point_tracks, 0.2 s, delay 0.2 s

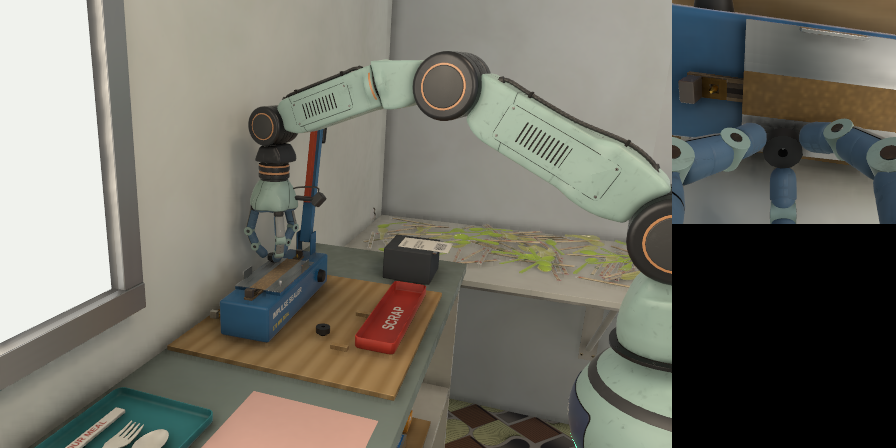R -124 55 1098, -4 96 28, -65 19 -73, 26, tips 0 -22 146, 18 9 146, -18 10 146. Base. Camera 456, 3 -96 -27
0: (273.1, 192.3, 1.064)
1: (281.2, 248.1, 1.115)
2: (264.3, 253.4, 1.081)
3: (0.000, -0.022, 0.146)
4: (0.018, 0.009, 0.146)
5: (-0.018, 0.010, 0.146)
base: (0.000, 0.000, 0.000)

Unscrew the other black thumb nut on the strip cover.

0: (273.2, 192.3, 1.064)
1: (284.8, 251.5, 1.096)
2: (260.9, 249.8, 1.100)
3: (0.000, -0.023, 0.146)
4: (0.019, 0.010, 0.146)
5: (-0.019, 0.011, 0.146)
